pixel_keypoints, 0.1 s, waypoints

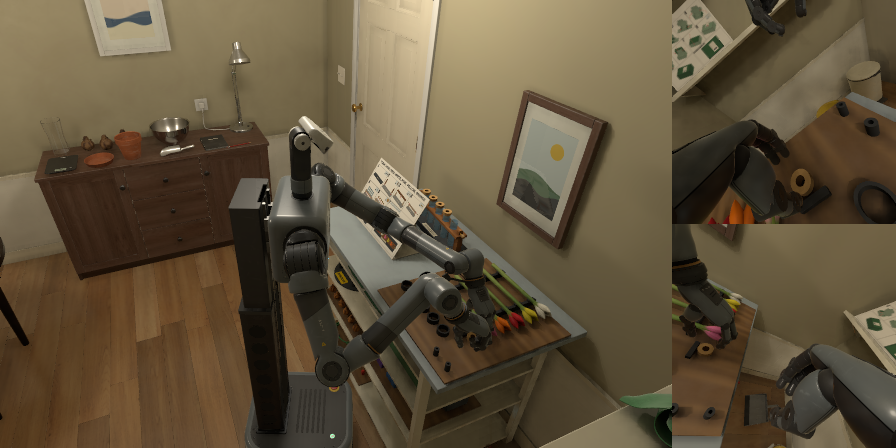R 372 335 1243, -2 83 56, 100 3 -1, 25, tips 17 26 123, 25 67 125, 6 68 125, -13 40 67. L 462 337 1475, 0 83 56, -38 -52 76, 49, tips 17 -14 123, 27 -80 124, 6 -80 124, -13 -40 67. Base. Camera 1186, 0 -83 -56

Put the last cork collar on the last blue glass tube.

R639630501623675500639676500t500500500i500500500m500502500r500500498 L643617505630645505642666505t500500500i500500500m500500500r500500500 B501500501
